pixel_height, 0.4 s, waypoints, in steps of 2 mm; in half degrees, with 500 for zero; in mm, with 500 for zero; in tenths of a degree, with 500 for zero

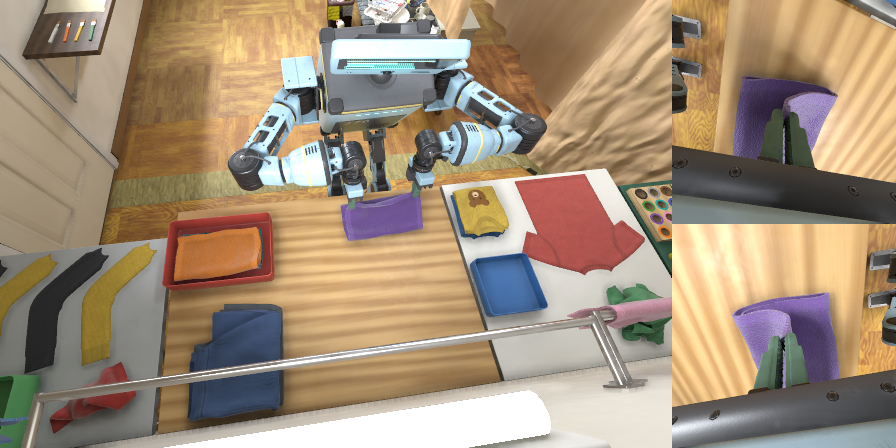R 74 954 537, 4 98 -20, -18 21 96, 5. L 299 956 587, 3 98 -20, 19 -20 -96, 5. Base. Camera 1835, 2 90 43, 100 -2 0

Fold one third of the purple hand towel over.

R348202424496500499502 L410191423496500499495 B500500500
